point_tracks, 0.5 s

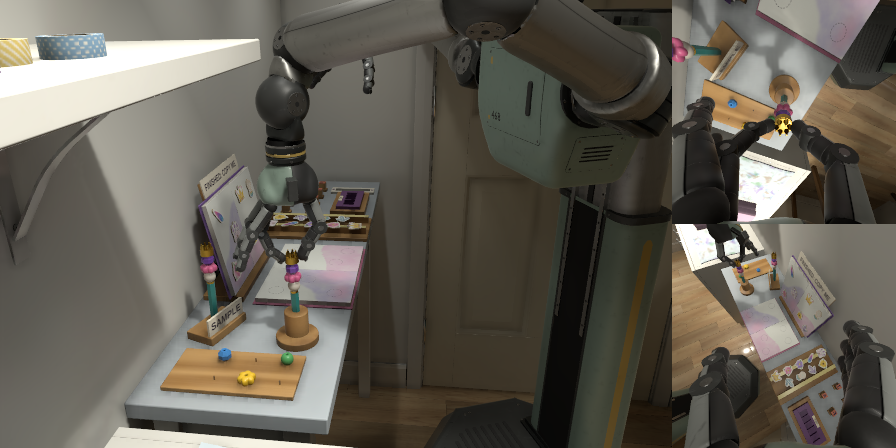R 3 -304 1162, -40 89 -22, -85 -27 45, 126, tips 0 -75 145, 23 74 147, 0 74 147, -23 74 147. L -69 44 860, 3 93 36, 97 -11 20, 17, tips 0 17 145, 23 -83 143, 0 -18 147, -23 -82 143. Camera 519, -2 -93 -37
0: (358.8, 34.5, 1.189)
1: (366.7, 85.6, 1.129)
2: (308.2, 75.0, 1.195)
3: (0.000, -0.075, 0.145)
4: (0.023, 0.074, 0.147)
5: (0.000, 0.074, 0.147)
6: (-0.023, 0.074, 0.147)
10: (286.4, 177.4, 0.817)
11: (302.5, 249.4, 0.864)
12: (279.4, 252.1, 0.856)
13: (0.000, 0.017, 0.145)
14: (0.023, -0.083, 0.143)
15: (0.000, -0.018, 0.147)
16: (-0.023, -0.082, 0.143)

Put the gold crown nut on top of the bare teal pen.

0: (358.8, 34.6, 1.189)
1: (366.7, 85.8, 1.129)
2: (308.2, 75.1, 1.195)
10: (285.4, 178.2, 0.816)
11: (293.9, 253.9, 0.850)
12: (286.2, 249.6, 0.867)
13: (0.000, 0.010, 0.143)
15: (0.000, -0.007, 0.143)
